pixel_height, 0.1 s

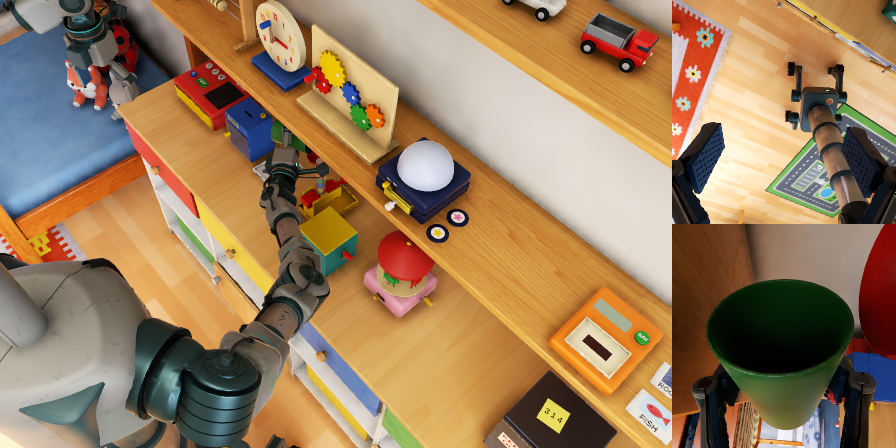R -84 1080 1025, 12 -3 99, 13 99 1, 64. L -424 804 863, 0 100 0, 92 0 -39, 96. Base. Camera 1365, 2 82 57, 100 -2 0

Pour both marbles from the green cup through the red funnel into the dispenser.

R293130286502499504491 L109089561 B500500500
